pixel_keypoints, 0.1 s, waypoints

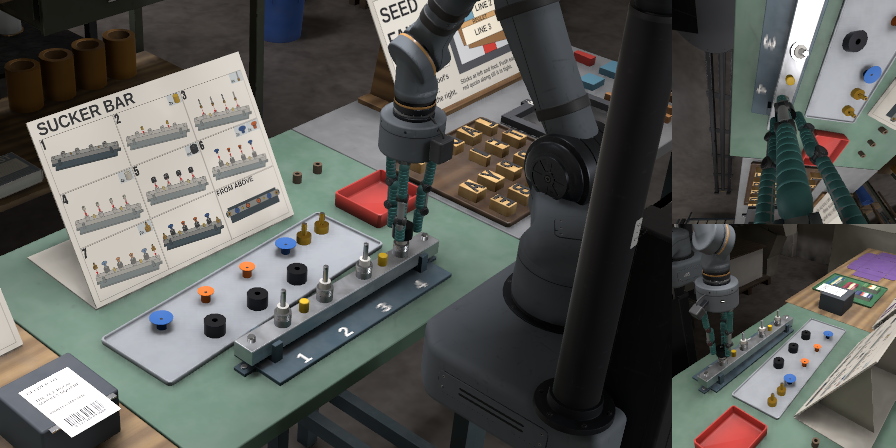R 108 1 1790, -5 85 53, -97 9 -24, 31. Camera 1046, 5 -85 -53

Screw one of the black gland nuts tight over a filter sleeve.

R571408503578504502553507503
